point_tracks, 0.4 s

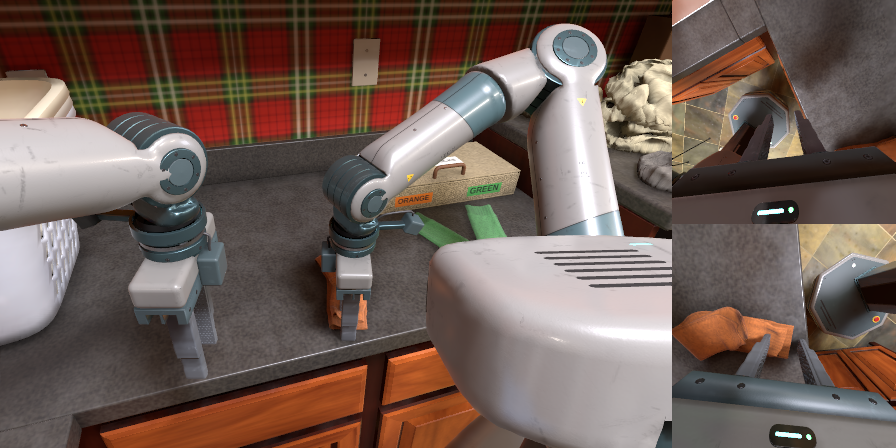R 19 159 680, -3 79 61, 1 61 -79, 51. L -167 158 501, -2 83 56, -2 -56 83, 40. Base. Camera 524, 2 -83 -55
0: (350.2, 265.9, 0.607)
1: (345.8, 301.5, 0.708)
2: (347.3, 335.2, 0.652)
10: (182.3, 277.0, 0.435)
11: (206.2, 331.5, 0.526)
12: (193.6, 371.3, 0.476)
base: (0.000, 0.000, 0.000)

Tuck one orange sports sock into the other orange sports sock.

0: (349.8, 260.0, 0.617)
1: (346.0, 307.2, 0.699)
2: (346.4, 316.4, 0.683)
10: (181.9, 277.0, 0.434)
11: (205.9, 331.6, 0.526)
12: (193.3, 371.3, 0.476)
